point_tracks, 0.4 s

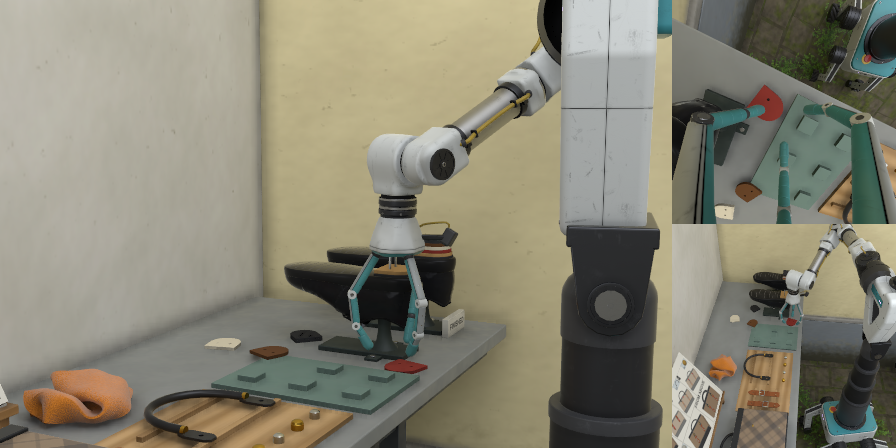R 95 188 1570, 0 99 15, -52 13 -85, 69, tips 0 -40 199, 35 20 199, -36 21 199. Base. Camera 477, 0 -99 -15
0: (396.0, 267.2, 1.552)
1: (407.8, 335.4, 1.607)
2: (381.6, 348.1, 1.532)
3: (0.000, -0.040, 0.199)
4: (0.035, 0.020, 0.199)
5: (-0.036, 0.021, 0.199)
base: (0.000, 0.000, 0.000)

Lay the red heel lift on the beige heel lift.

0: (398.1, 265.7, 1.558)
1: (414.5, 334.3, 1.609)
2: (379.6, 345.7, 1.542)
3: (0.000, -0.041, 0.200)
4: (0.036, 0.021, 0.199)
5: (-0.036, 0.021, 0.200)
